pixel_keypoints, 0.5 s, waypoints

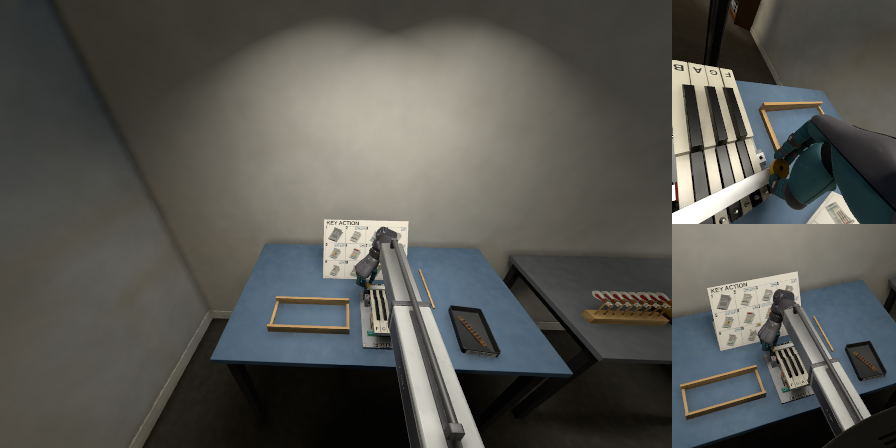R 134 262 973, 6 81 58, -83 37 -43, 19, tips 15 28 121, 23 61 123, 6 63 123, -8 29 71, -16 30 61. Base. Camera 872, 0 -83 -56

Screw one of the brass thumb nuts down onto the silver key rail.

R529556509532589488526586515t502521493i498489497m499487495r500499493l500501497 B500500500
